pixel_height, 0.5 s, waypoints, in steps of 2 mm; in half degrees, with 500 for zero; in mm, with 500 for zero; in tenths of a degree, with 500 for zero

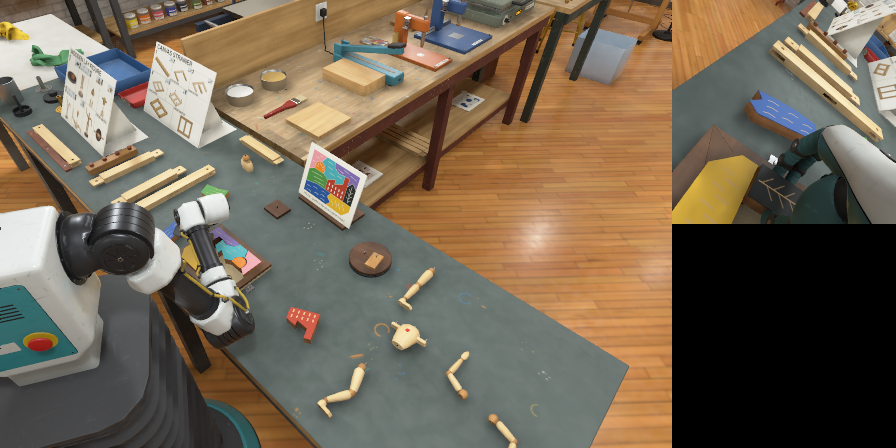R -408 967 897, -2 100 2, -72 -3 69, 30, tips 16 24 124, 24 69 126, 6 69 125, -10 43 56, -22 41 51. Base. Camera 1887, 0 71 71, 100 0 0

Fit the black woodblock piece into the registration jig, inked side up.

R201241456499501499485t500519495i499489497m499490496r500500499l501500500 B500500500
